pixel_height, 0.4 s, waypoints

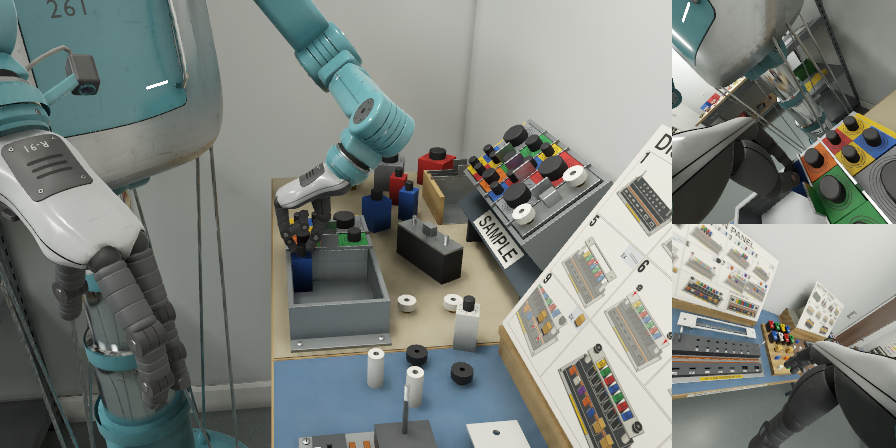R -147 240 302, 0 100 0, 77 0 -64, 96, tips 15 -12 123, 21 106 124, 4 106 125. L -57 432 763, -6 100 3, 99 5 13, 3, tips 16 -34 124, 16 -58 126, 7 -45 63. Base. Camera 512, 0 46 89, 100 1 0

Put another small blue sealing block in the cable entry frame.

R113337272 L300243080500500500504t500503500i500496500m500501500 B500500500
